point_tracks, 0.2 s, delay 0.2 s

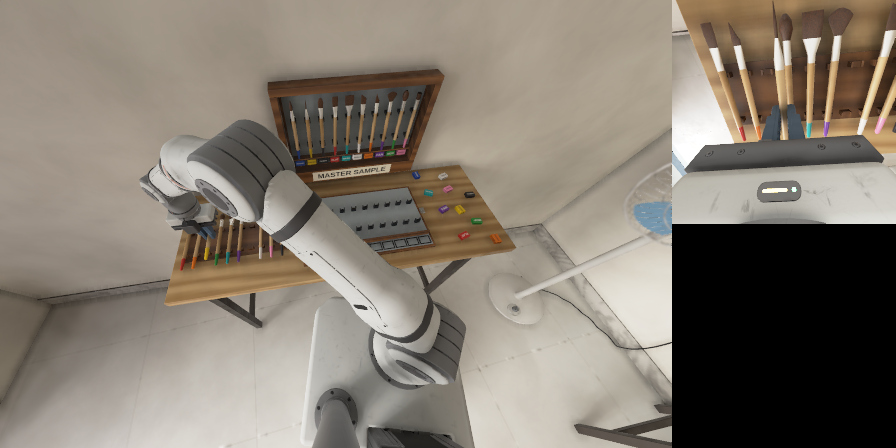R -396 34 699, -1 56 83, 99 -13 10, 9. Base. Camera 655, 0 -56 -83
0: (187.8, 210.4, 0.600)
1: (203.3, 234.5, 0.698)
2: (213.1, 233.2, 0.701)
base: (0.000, 0.000, 0.000)

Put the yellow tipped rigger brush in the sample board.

0: (226.1, 200.8, 0.600)
1: (235.5, 226.3, 0.697)
2: (242.3, 225.6, 0.700)
